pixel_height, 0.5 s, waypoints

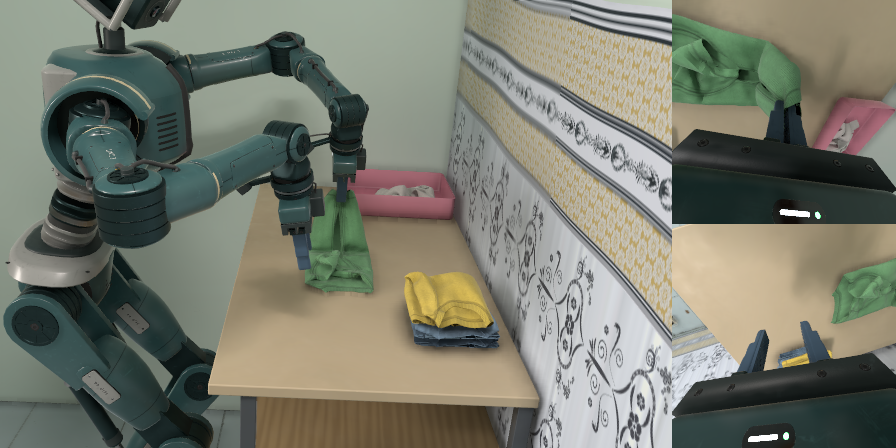R -24 492 1110, 17 97 18, -2 -18 98, 46. L 42 508 1465, 0 95 31, -3 -31 95, 4. Base. Camera 646, 2 37 93, 100 -6 0

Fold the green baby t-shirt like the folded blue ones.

R304252153 L340194137501500501497 B501532500
